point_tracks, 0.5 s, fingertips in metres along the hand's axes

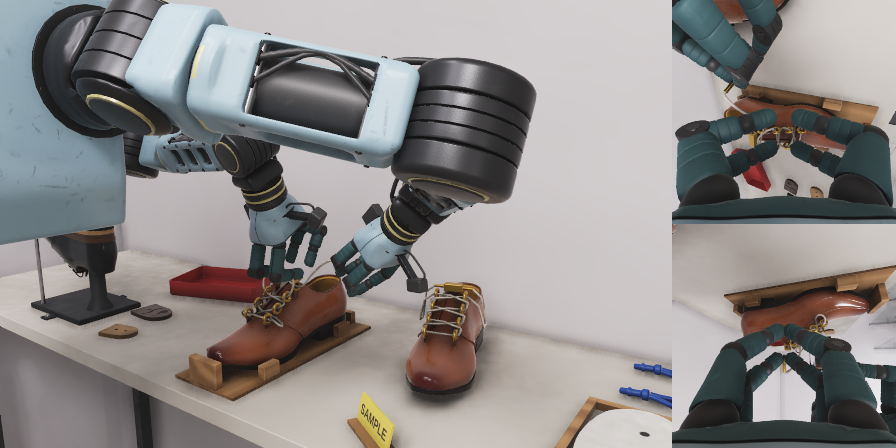R 25 85 886, -45 58 68, -77 13 -62, 0, tips 19 -6 131, 19 7 131, -19 9 131, -19 -8 131. L -58 75 869, 27 81 52, -53 58 -62, 12, tips 19 14 109, 19 -14 109, -19 -14 109, -19 14 109. Base. Camera 396, -2 -98 -18
0: (391.4, 233.8, 0.804)
1: (355.9, 276.9, 0.892)
2: (346.1, 279.3, 0.880)
3 thumb: (0.019, -0.006, 0.131)
4 index: (0.019, 0.007, 0.131)
5 middle: (-0.019, 0.009, 0.131)
6 ring: (-0.019, -0.008, 0.131)
10: (270.5, 207.0, 0.806)
11: (290.5, 279.4, 0.859)
12: (302.7, 266.1, 0.878)
13 thumb: (0.019, 0.014, 0.109)
14 index: (0.019, -0.014, 0.109)
15 middle: (-0.019, -0.014, 0.109)
16 ring: (-0.019, 0.014, 0.109)
base: (0.000, 0.000, 0.000)

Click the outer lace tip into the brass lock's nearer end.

0: (371.6, 189.9, 0.841)
1: (373.9, 264.5, 0.885)
2: (366.6, 268.4, 0.870)
3 thumb: (0.019, -0.004, 0.130)
4 index: (0.019, 0.004, 0.129)
5 middle: (-0.019, 0.005, 0.129)
6 ring: (-0.019, -0.005, 0.129)
10: (270.2, 218.1, 0.789)
11: (284.7, 286.5, 0.854)
12: (297.3, 272.4, 0.873)
13 thumb: (0.019, 0.014, 0.110)
